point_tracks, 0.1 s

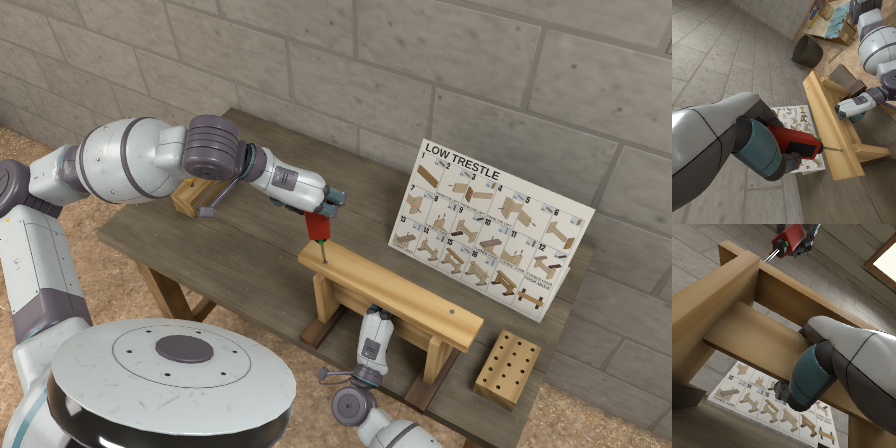R 130 168 1314, 46 -55 69, 6 -76 -65, 22, tips 21 31 149, 30 80 151, 6 65 151. L -39 -36 1096, 25 18 95, -94 -21 29, 32, tips 35 -33 151, 28 -89 156, 6 -82 155. Base. Camera 1222, -4 -64 -77
0: (370.2, 333.9, 1.231)
1: (391.5, 303.7, 1.328)
2: (393.7, 291.2, 1.300)
3: (0.021, 0.031, 0.149)
4: (0.030, 0.080, 0.151)
5: (0.006, 0.065, 0.151)
10: (294.0, 189.2, 0.982)
11: (301.5, 201.3, 1.104)
12: (327.1, 206.8, 1.089)
13: (0.035, -0.033, 0.151)
14: (0.028, -0.089, 0.156)
15: (0.006, -0.082, 0.155)
base: (0.000, 0.000, 0.000)

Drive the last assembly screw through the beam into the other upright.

0: (369.8, 332.6, 1.232)
1: (391.8, 300.9, 1.324)
2: (393.2, 292.7, 1.306)
3: (0.025, 0.071, 0.135)
4: (0.030, 0.066, 0.147)
5: (0.007, 0.059, 0.149)
10: (292.7, 190.2, 0.981)
11: (305.8, 203.2, 1.100)
12: (323.9, 207.3, 1.088)
13: (0.021, -0.069, 0.138)
14: (0.029, -0.054, 0.144)
15: (0.007, -0.068, 0.149)
